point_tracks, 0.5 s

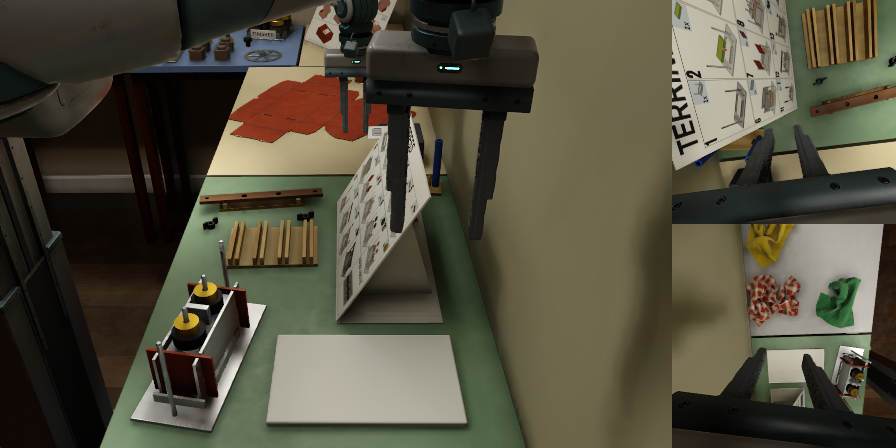R 93 -4 574, 1 84 54, -98 -9 17, 60. L 43 -216 1367, 1 85 53, -100 1 0, 33. Base. Camera 758, -1 -84 -54
0: (446.5, 94.8, 0.508)
1: (479.7, 222.2, 0.567)
2: (392.5, 214.3, 0.581)
10: (354.7, 71.9, 1.303)
11: (342.3, 125.2, 1.367)
12: (366.3, 124.9, 1.367)
base: (0.000, 0.000, 0.000)

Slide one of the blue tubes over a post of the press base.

0: (447.6, 95.1, 0.508)
1: (480.7, 222.4, 0.567)
2: (393.4, 214.5, 0.580)
10: (391.8, 77.4, 1.378)
11: (378.5, 127.2, 1.444)
12: (401.3, 127.4, 1.442)
